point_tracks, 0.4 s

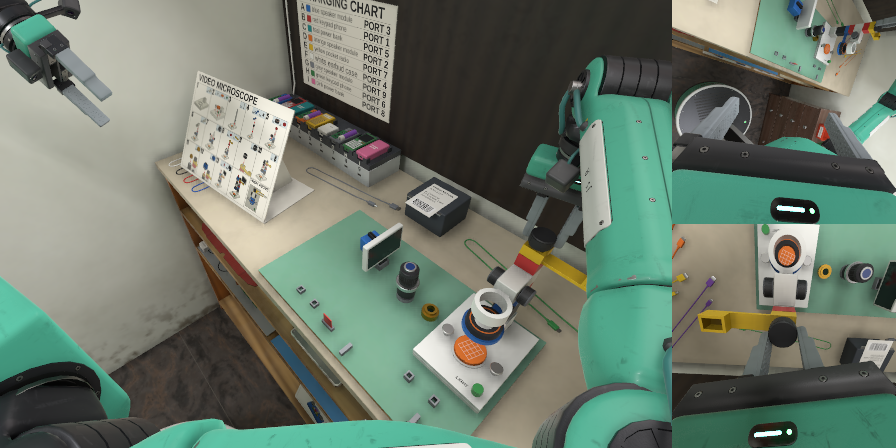R 309 12 532, 0 74 67, -81 -39 43, 33. L -377 -189 578, 64 69 34, 55 -9 -83, 110. Camera 651, -3 -73 -68
0: (582.0, 161.6, 0.452)
1: (564.0, 238.8, 0.521)
2: (525.8, 224.3, 0.543)
10: (29.7, 39.6, 0.537)
11: (99.2, 88.2, 0.523)
12: (98.8, 118.2, 0.632)

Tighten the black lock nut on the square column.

0: (589.2, 165.5, 0.446)
1: (557.4, 245.6, 0.512)
2: (538.2, 222.4, 0.546)
10: (29.9, 39.7, 0.537)
11: (99.4, 88.2, 0.524)
12: (99.0, 118.2, 0.632)
